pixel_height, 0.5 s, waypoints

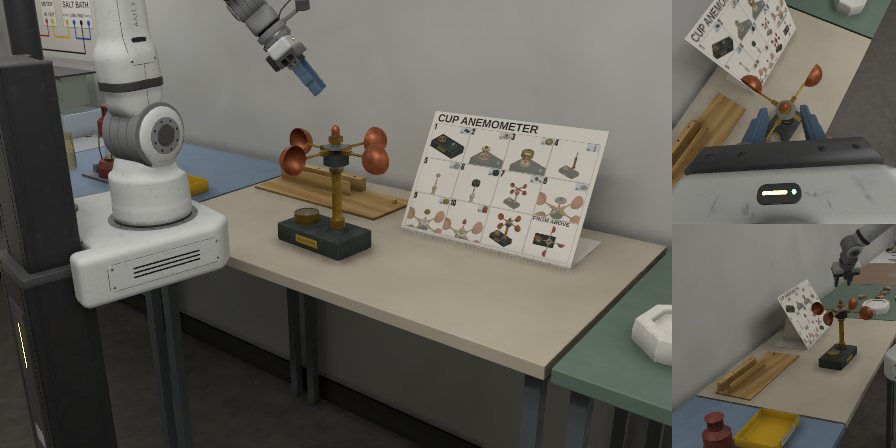R -43 228 1467, 62 78 -8, -12 0 -99, 46. Base. Camera 594, -1 34 94, 100 2 0

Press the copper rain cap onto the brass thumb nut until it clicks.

done
